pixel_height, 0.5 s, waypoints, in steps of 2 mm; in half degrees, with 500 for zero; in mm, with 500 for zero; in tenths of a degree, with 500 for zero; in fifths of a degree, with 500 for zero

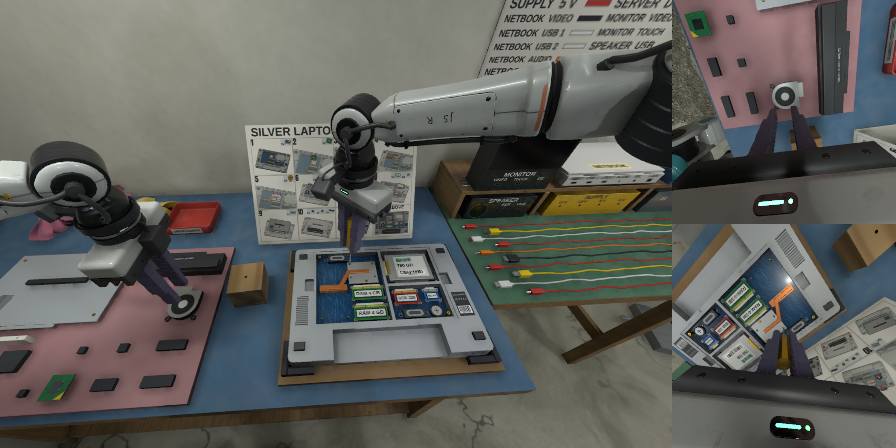R 30 399 340, 0 100 0, -72 0 70, 17. L -307 419 243, 0 100 0, -5 0 100, 26. Base. Head 0 45. Camera 1332, 0 71 71, 100 0 0

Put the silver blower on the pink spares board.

R349244464500610500483 L174288456500500500499 B500500500 E500500
